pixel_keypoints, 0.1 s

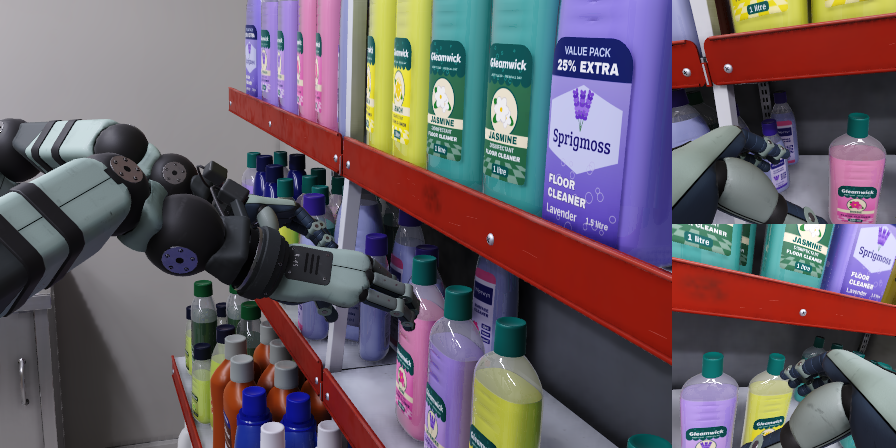R 30 82 808, 41 56 72, 91 -16 -39, 71, tips 13 -1 105, 17 82 106, 3 83 105, -10 83 102. L -36 40 1085, 59 77 -25, -70 33 -64, 67, tips 13 -1 106, 17 -78 107, 3 -82 106, -10 -82 102. Camera 513, 1 -97 -24

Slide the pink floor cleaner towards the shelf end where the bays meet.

R475552518501630524577621515t500498500i500501499m500498500r500499500 L427456501465564491509527500t500502498i500495498m500502500r500501500
